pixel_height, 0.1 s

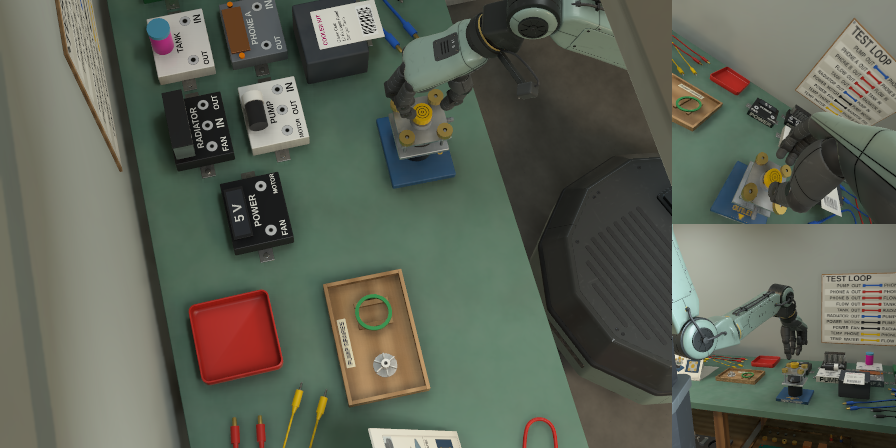R 155 1404 725, 0 100 0, -100 0 -8, 37, tips 19 28 148, 31 84 150, 8 85 149, -13 48 80. Base. Camera 1591, 1 94 35, 100 -1 0

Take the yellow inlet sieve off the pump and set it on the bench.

R426103180500500500501t500500500i500500500m500500500r500500500 B500500500
